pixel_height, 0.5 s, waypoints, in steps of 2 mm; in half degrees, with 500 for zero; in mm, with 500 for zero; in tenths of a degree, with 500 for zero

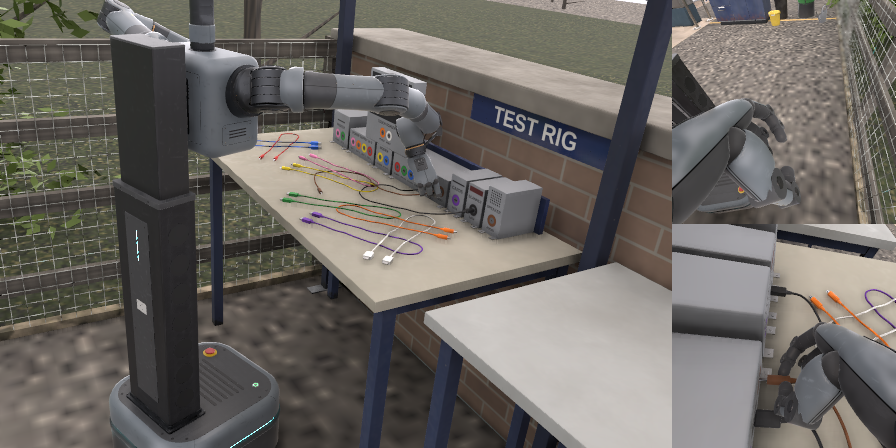R 347 689 1796, 31 89 34, 17 30 -94, 0, tips 16 34 107, 25 54 109, 6 45 63, -14 43 56. L -496 578 2092, -32 88 35, 50 -15 85, 19, tips 17 -22 108, 26 -70 109, 6 -44 75, -13 -40 67. Base. Camera 1568, 3 41 91, 100 -7 0

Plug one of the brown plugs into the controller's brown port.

R433193441501500498501t504511494i499488493m500500500r500500500 L179116495500500500501t500500500i500500500m500500500r500500500
